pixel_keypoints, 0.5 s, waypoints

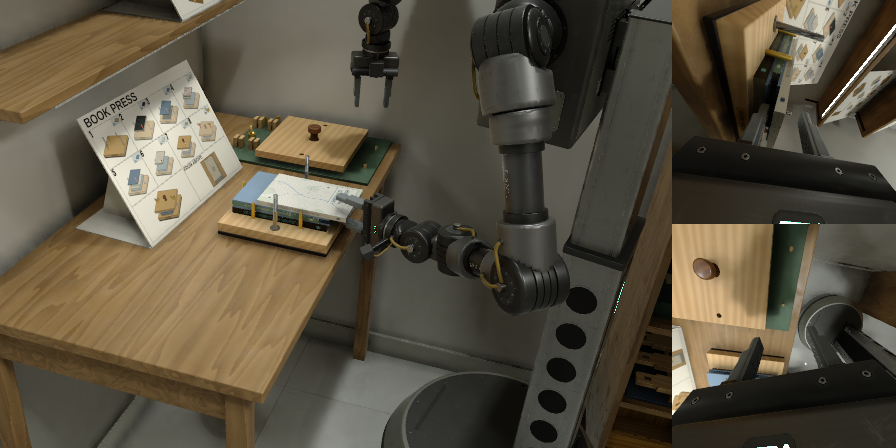R 87 -302 1795, -6 86 51, 99 0 10, 62. L 14 -34 1563, -77 -33 55, 1 -86 -50, 42. Base. Camera 854, 6 -86 -51

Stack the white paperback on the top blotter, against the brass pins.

R538246500 L555505498511456497510498499 B500500500
